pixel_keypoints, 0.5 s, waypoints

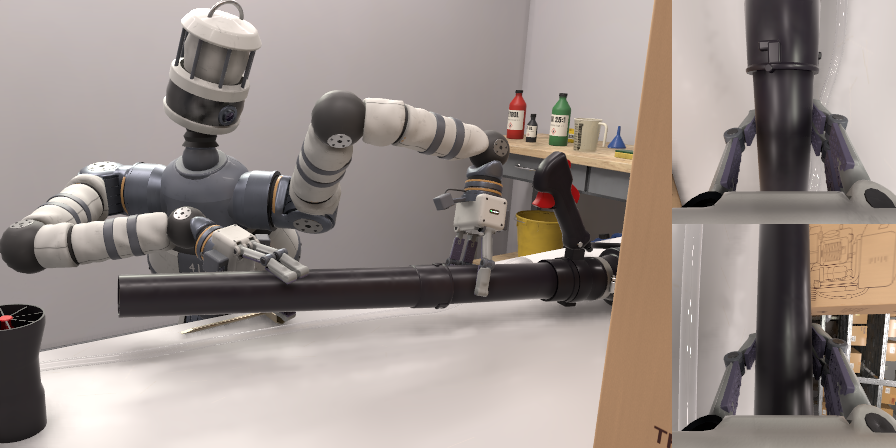R -72 100 990, 75 41 -51, 17 -88 -45, 59. L 221 101 1107, -17 98 -13, -36 6 93, 59. Camera 421, 3 -97 -24

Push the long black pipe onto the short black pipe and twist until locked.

R404547505456627503462569508 L641484499619588496642590504
